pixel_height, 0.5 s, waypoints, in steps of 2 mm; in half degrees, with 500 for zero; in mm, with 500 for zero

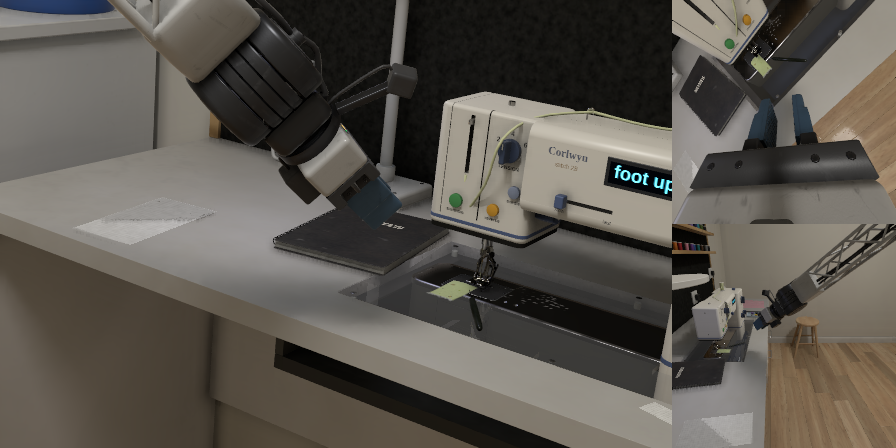R 66 316 1064, 66 67 35, 32 18 -93, 22. Camera 1213, 3 31 95, 100 -9 0

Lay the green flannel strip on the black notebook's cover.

R411243416484440487500
